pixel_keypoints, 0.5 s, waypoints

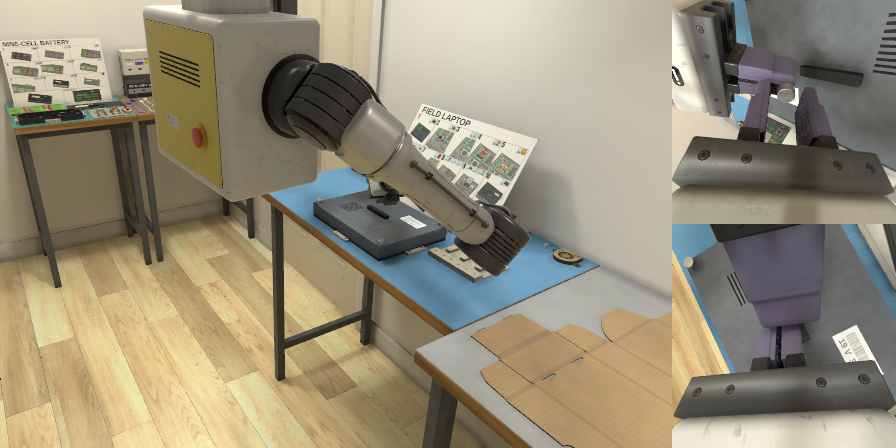R 114 -75 1345, -20 28 94, 97 -8 23, 2. L 117 -111 1360, 13 96 -26, -20 28 94, 28. Base. Camera 624, 3 -90 -44

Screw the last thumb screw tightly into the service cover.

R557430500541456500546456499 L538373499543439490545434509 B500500500
